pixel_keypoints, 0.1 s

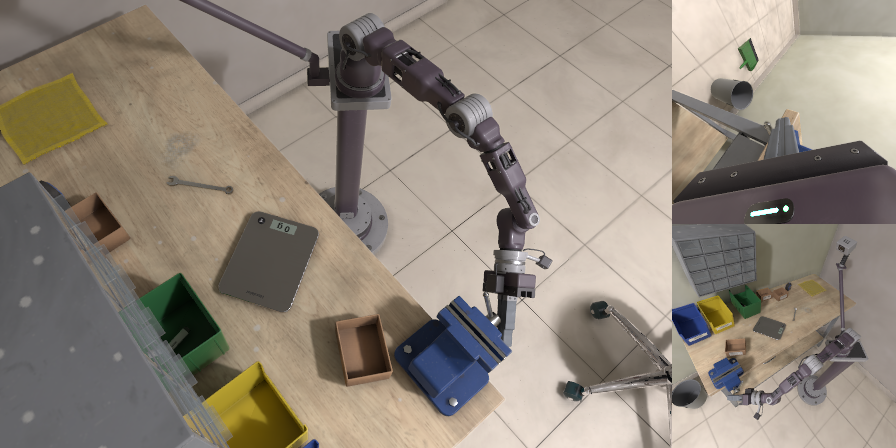R 356 246 1103, -9 100 -5, 37 -1 -93, 0. Camera 1092, 2 -48 -87

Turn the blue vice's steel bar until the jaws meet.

R648571532641651534647654534
